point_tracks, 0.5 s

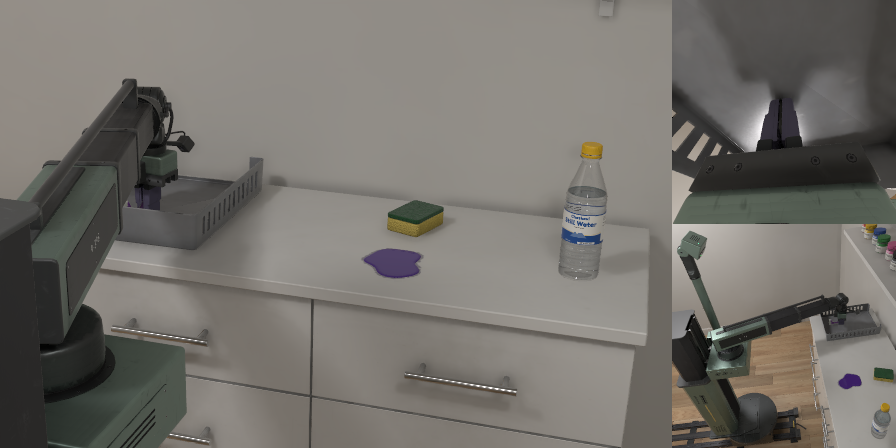R -335 -32 1864, -2 94 35, 91 16 -37, 2. Base. Camera 646, 2 -94 -35
0: (145.0, 140.5, 1.822)
1: (142.5, 204.3, 1.868)
2: (153.0, 206.2, 1.860)
base: (0.000, 0.000, 0.000)

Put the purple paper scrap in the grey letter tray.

0: (145.0, 140.5, 1.822)
1: (132.6, 202.4, 1.876)
2: (163.0, 208.1, 1.852)
